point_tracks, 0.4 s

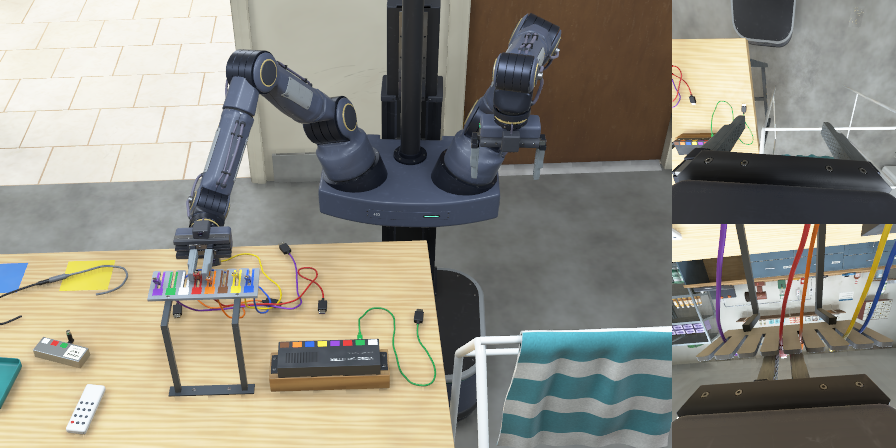R -266 95 1749, 1 60 -80, 100 -3 -1, 15. L 335 -104 1794, 4 77 64, 100 3 -9, 110. Base. Camera 1390, -3 -77 -63
0: (203.8, 234.6, 1.846)
1: (188.4, 272.7, 1.750)
2: (206.4, 272.1, 1.749)
10: (509.6, 119.5, 1.718)
11: (537.7, 171.4, 1.788)
12: (471.3, 169.8, 1.800)
base: (0.000, 0.000, 0.000)

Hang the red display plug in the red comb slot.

0: (211.7, 214.9, 1.873)
1: (197.8, 256.4, 1.785)
2: (215.5, 255.8, 1.785)
10: (509.5, 119.3, 1.718)
11: (537.6, 171.2, 1.788)
12: (471.1, 169.6, 1.800)
